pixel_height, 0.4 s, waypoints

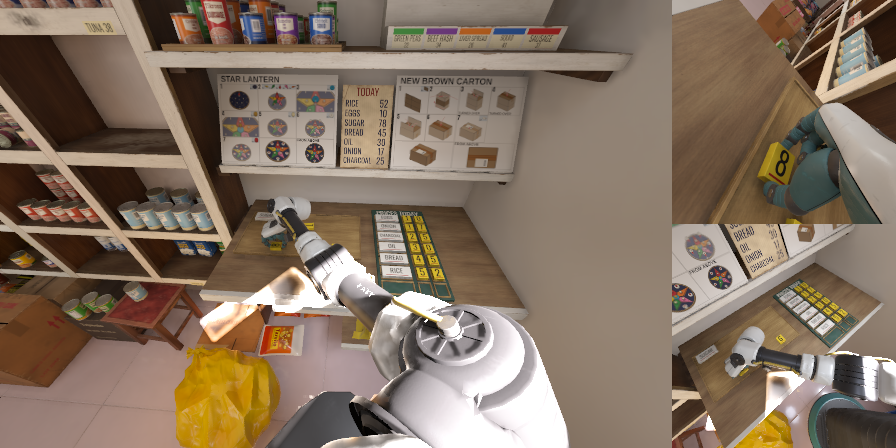R -235 633 618, -2 98 17, -100 -2 1, 24, tips 15 19 124, 15 73 125, 6 44 69, -10 40 62, -21 40 56. Base. Head -45 40. Camera 660, 0 65 76, 100 0 0

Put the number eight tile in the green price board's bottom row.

R278240054500508500485t501513498i501488498m500500495r500501495l500501497
